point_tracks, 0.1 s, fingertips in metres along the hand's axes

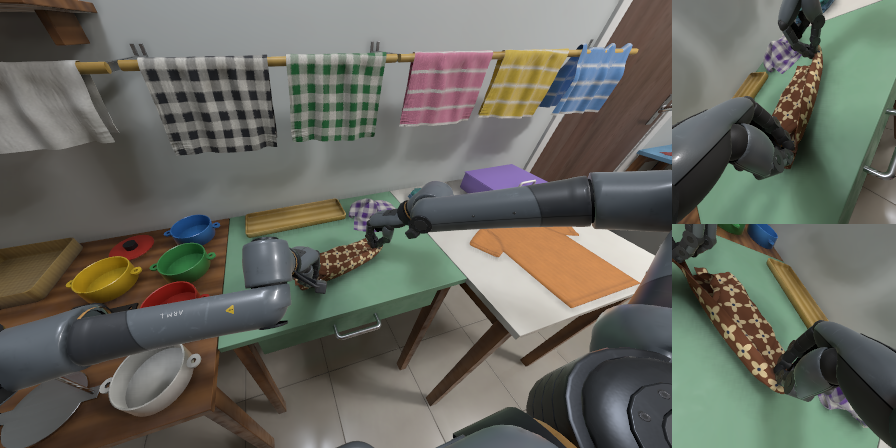R 122 61 676, -3 76 65, -80 -40 44, 0, tips 19 48 120, 24 56 124, 6 48 122, -14 43 57. L -66 143 565, 0 75 66, -27 63 -73, 0, tips 17 -44 121, 24 -56 124, 6 -53 122, -14 -43 56. Base. Head -17 40. Camera 1319, 0 -77 -64
0: (382.7, 211.2, 0.599)
1: (379.2, 244.9, 0.672)
2: (373.2, 241.9, 0.681)
3 thumb: (0.019, 0.048, 0.120)
4 index: (0.024, 0.056, 0.124)
5 middle: (0.006, 0.048, 0.122)
6 ring: (-0.014, 0.043, 0.057)
10: (304.0, 247.7, 0.486)
11: (307.0, 284.0, 0.558)
12: (309.8, 277.4, 0.572)
13 thumb: (0.017, -0.044, 0.121)
14 index: (0.024, -0.056, 0.124)
15 middle: (0.006, -0.053, 0.122)
16 ring: (-0.014, -0.043, 0.056)
base: (0.000, 0.000, 0.000)
head: (-0.302, 0.699)

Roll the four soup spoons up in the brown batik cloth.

0: (382.0, 210.7, 0.599)
1: (378.9, 244.4, 0.672)
2: (372.9, 241.5, 0.681)
3 thumb: (0.020, 0.065, 0.111)
4 index: (0.023, 0.043, 0.119)
5 middle: (0.006, 0.042, 0.118)
6 ring: (-0.013, 0.043, 0.057)
10: (303.6, 246.7, 0.486)
11: (306.6, 283.2, 0.557)
12: (309.4, 276.6, 0.572)
13 thumb: (0.020, -0.064, 0.111)
14 index: (0.023, -0.043, 0.119)
15 middle: (0.006, -0.044, 0.118)
